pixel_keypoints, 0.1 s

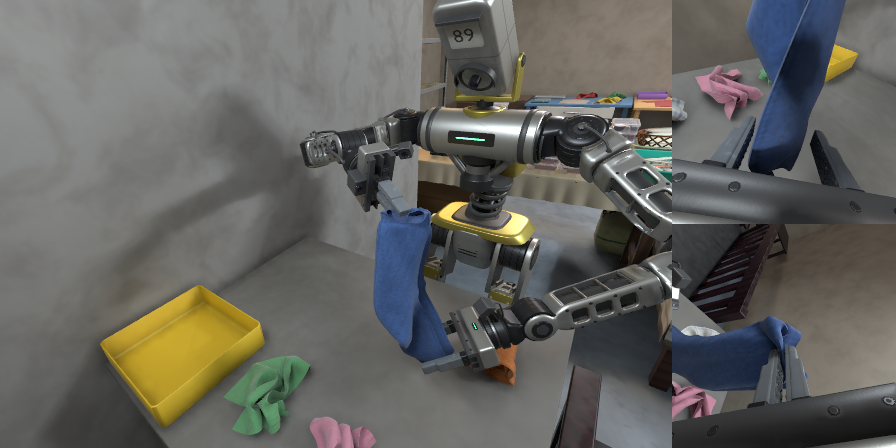R 102 -19 512, 36 65 -67, 1 -72 -69, 6. L 172 251 640, -91 37 20, 2 -43 90, 64. Base. Camera 637, -8 -89 -45

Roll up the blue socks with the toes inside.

R532418498563488494565473501 L647661500582666496591713504 B500500500
